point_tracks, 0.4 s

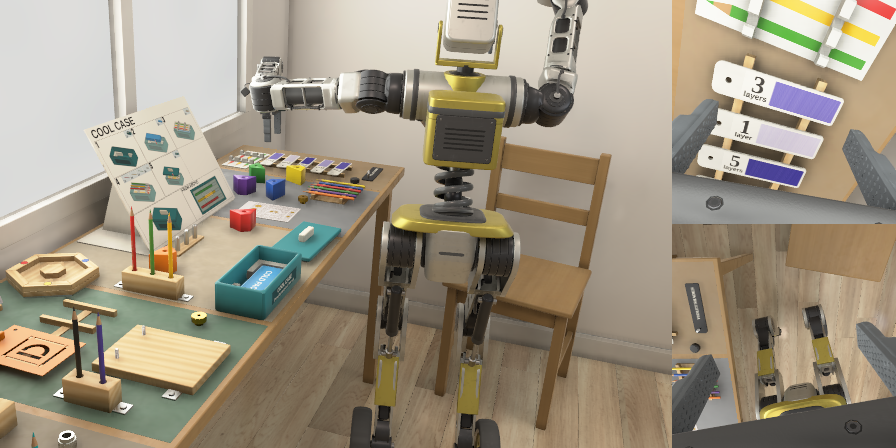R 389 -514 2087, -6 93 36, 99 8 -6, 110. L -199 -283 2246, -2 93 36, 19 -35 92, 100. Base. Camera 654, 6 -93 -36
0: (473.5, 4.2, 2.044)
1: (445.9, 45.4, 2.091)
2: (490.7, 48.5, 2.083)
10: (271.2, 94.9, 2.203)
11: (276.9, 128.6, 2.301)
12: (266.4, 137.6, 2.191)
base: (0.000, 0.000, 0.000)

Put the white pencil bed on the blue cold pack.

10: (247.9, 96.0, 2.218)
11: (255.6, 129.6, 2.315)
12: (239.2, 137.9, 2.208)
